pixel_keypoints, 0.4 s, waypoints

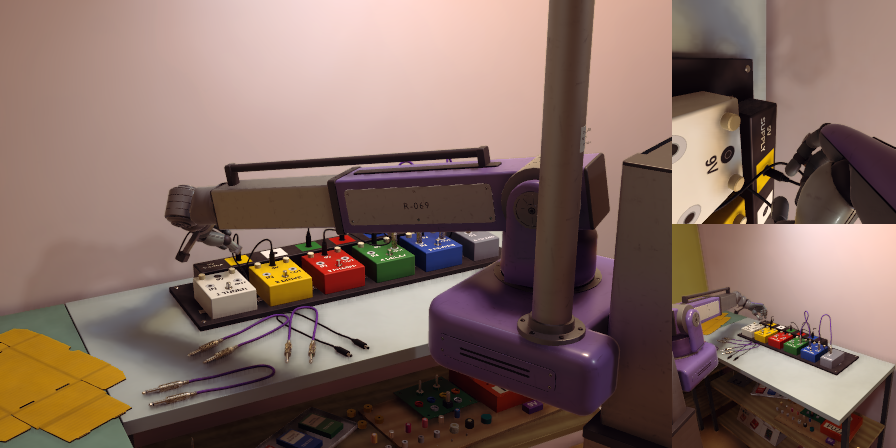R -220 54 1908, 70 44 57, -58 -13 81, 10, tips 17 28 104, 17 68 105, 6 37 87, -8 31 79, -18 33 70. Base. Camera 797, -2 -94 -34

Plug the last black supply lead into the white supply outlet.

R370498464415553455404559456t500500500i500500500m500500500r500500500l500500500 B500500500
